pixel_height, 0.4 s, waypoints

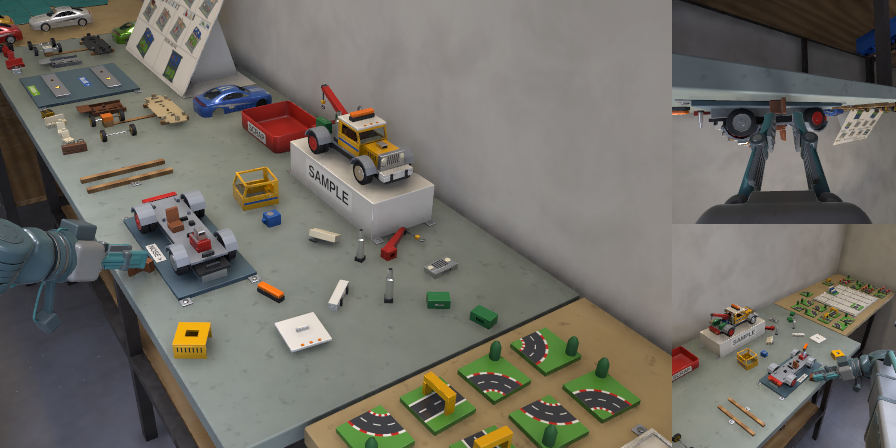R -297 584 849, 45 50 74, -86 0 52, 21. Base. Camera 620, 1 53 85, 100 -1 0

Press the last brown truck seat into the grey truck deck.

R130264020501500500479 B500500500
